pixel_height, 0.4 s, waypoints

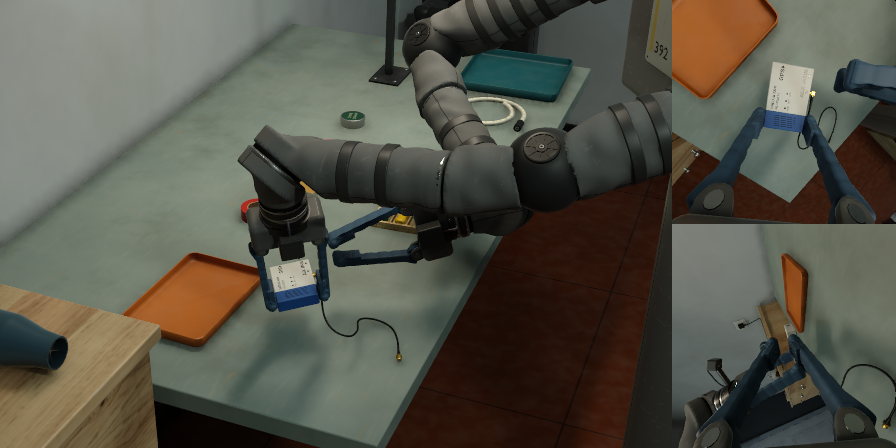R 12 856 1414, -96 25 -10, 26 97 -6, 14. L -48 874 1325, 8 96 28, 98 -13 17, 58. Camera 965, 0 50 87, 100 -1 0

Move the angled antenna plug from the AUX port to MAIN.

R338265095507488510500 L297288096501497498490
